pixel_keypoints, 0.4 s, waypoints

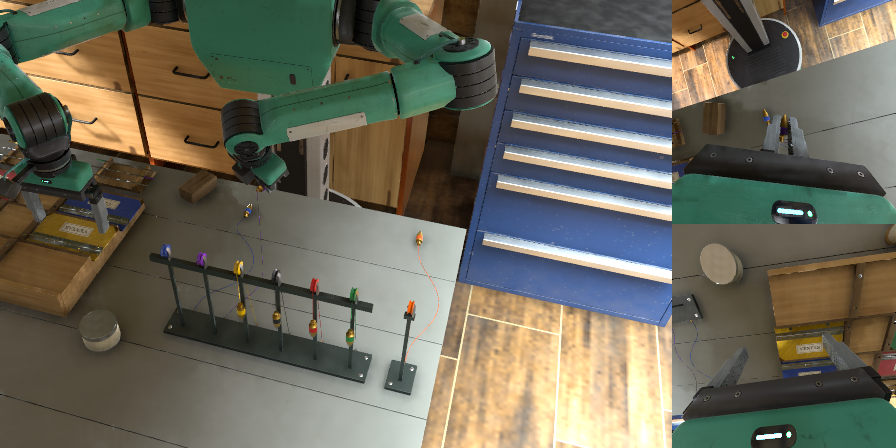R -461 -8 1176, -2 72 69, -98 -17 14, 110. L -134 -79 1298, 8 38 92, 74 60 -31, 12. Camera 957, 2 -72 -69

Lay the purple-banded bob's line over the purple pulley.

R217412500270501500202483500 L424349449434421445432408446
